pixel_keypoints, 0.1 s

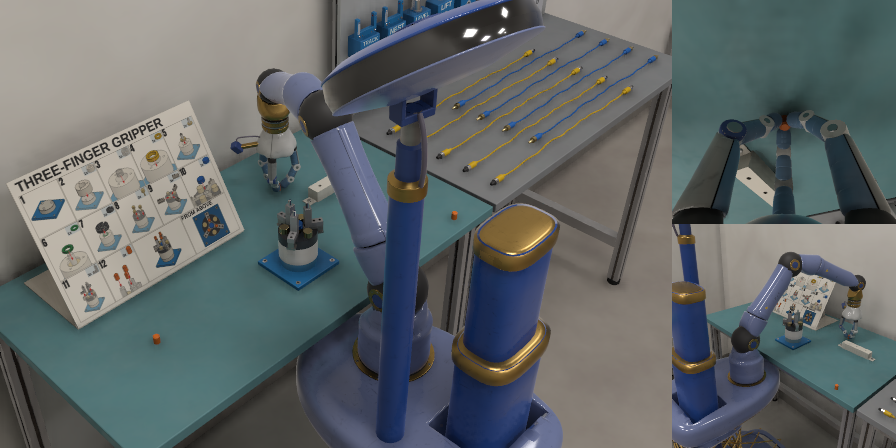R -134 -94 2017, -1 79 61, 19 -60 78, 9, tips 0 -11 146, 11 6 146, -11 6 146. Base. Camera 1170, 1 -80 -61

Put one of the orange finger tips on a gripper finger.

R439370499440440501443434498t500504498i494497497m506497497 B500500500
